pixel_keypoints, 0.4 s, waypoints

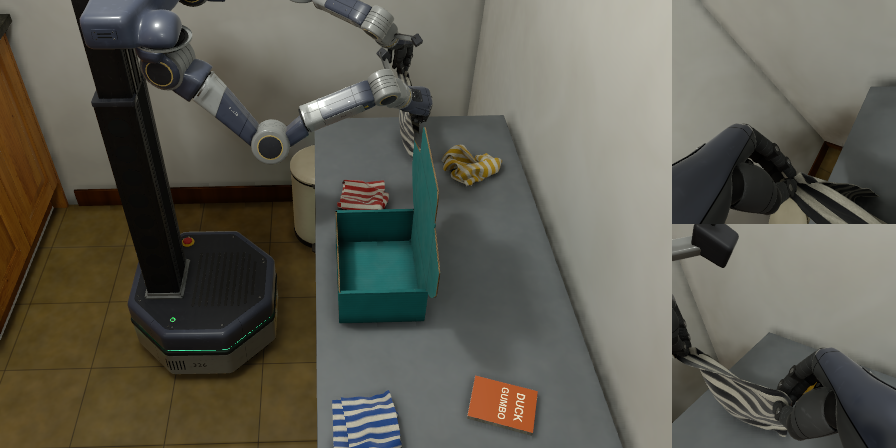R 197 -312 1829, -11 21 97, 97 -17 15, 0, tips 16 44 122, 21 56 125, 4 54 124, -13 52 122, -28 54 109. L 192 -449 1971, 6 67 74, -52 65 -55, 0, tips 16 -42 124, 22 -55 126, 4 -53 125, -12 -48 122, -28 -50 110. Base. Camera 2044, 0 -72 -69

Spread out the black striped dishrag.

R567313510555339509561338509t501507497i500493497m500499499r500500500l500500500 L552226510550282510554276510t501489496i499510496m500503498r500499500l500500500 B500500500
